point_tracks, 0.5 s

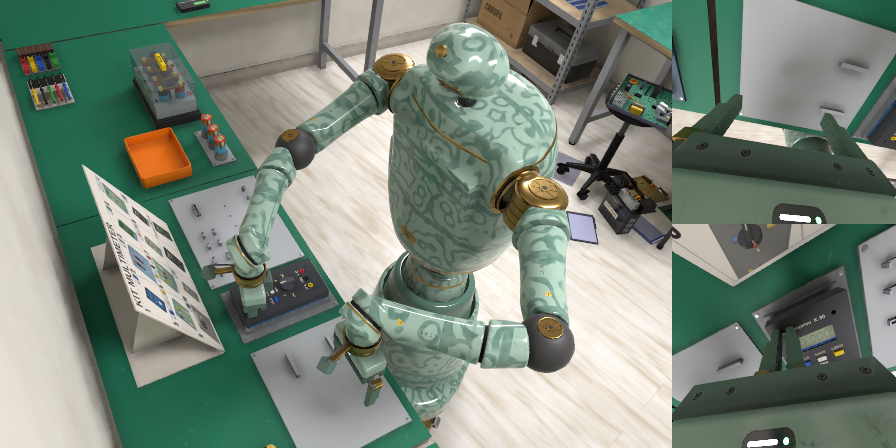R -188 191 1291, -8 67 73, -26 -73 64, 8. L 35 294 1131, -8 67 74, -48 -67 56, 110. Base. Camera 1953, 8 -67 -73
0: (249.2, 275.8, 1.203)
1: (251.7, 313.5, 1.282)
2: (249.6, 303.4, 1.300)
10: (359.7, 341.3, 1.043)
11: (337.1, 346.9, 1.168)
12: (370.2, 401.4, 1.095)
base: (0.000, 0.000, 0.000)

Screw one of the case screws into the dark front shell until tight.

0: (248.8, 275.2, 1.203)
1: (247.0, 310.7, 1.286)
2: (253.9, 305.6, 1.296)
10: (360.0, 341.2, 1.043)
11: (337.2, 346.9, 1.168)
12: (370.3, 401.4, 1.095)
